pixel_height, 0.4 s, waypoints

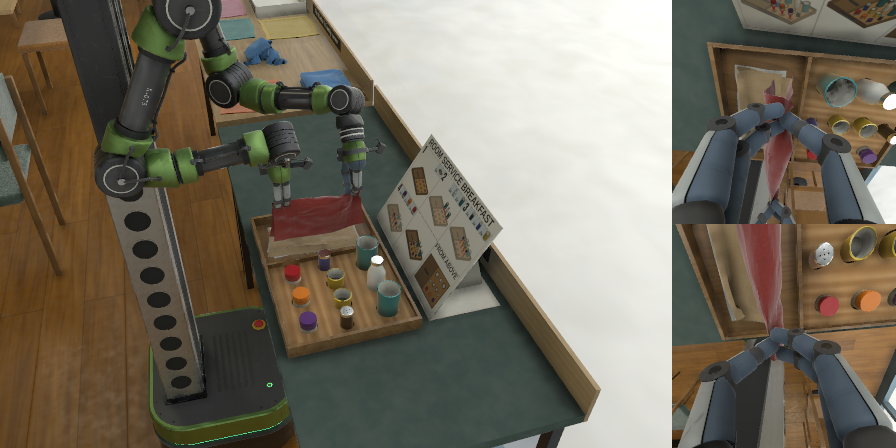R -146 942 1234, 0 100 -1, 27 -1 -96, 0, tips 0 -15 142, 12 -5 144, -12 -3 142. L 38 942 1294, -1 100 1, 27 1 -96, 0, tips 0 4 145, 12 -8 142, -12 -5 148. Base. Camera 1135, 0 63 77, 100 1 0

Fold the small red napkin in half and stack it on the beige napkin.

R282213180500501499500t500514494i500489494m500493497 L355199180500501500500t500478487i500505498m500523489 B500500500
